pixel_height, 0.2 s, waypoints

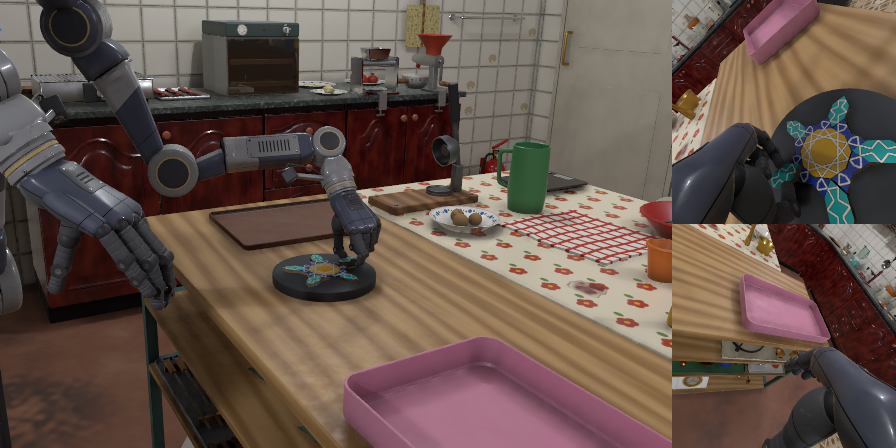R -230 286 646, 0 100 0, 100 0 -8, 96, tips 15 -12 123, 21 106 124, 4 106 125, -13 107 122, -28 104 102. L 39 476 1206, 0 100 0, -55 0 83, 8, tips 18 -30 107, 18 -62 108, 6 -44 67, -10 -42 60, -22 -41 54. Base. Camera 497, 1 31 95, 100 -2 0

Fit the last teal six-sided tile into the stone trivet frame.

R109285211500500500500 L348265019500501500497t500499499i501504498m500500500r500500500l500500500 B500500500
